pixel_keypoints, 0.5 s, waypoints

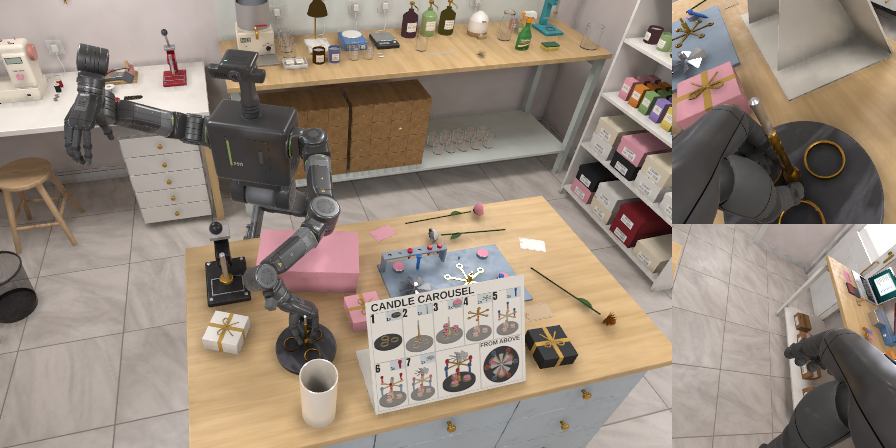R -627 -201 1297, -2 74 67, -21 65 -73, 96, tips 15 -12 123, 21 106 124, 4 106 125, -13 107 122, -28 104 102. L -82 317 1356, 5 94 35, -98 11 -15, 3, tips 16 -32 125, 16 -58 126, 7 -43 72, -10 -40 64, -21 -40 58. Base. Camera 1186, 2 -74 -67

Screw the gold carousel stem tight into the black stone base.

R249324500 L476613498467668502473670496t500486495i502513495m500500494r500500494l501499496 B500500500
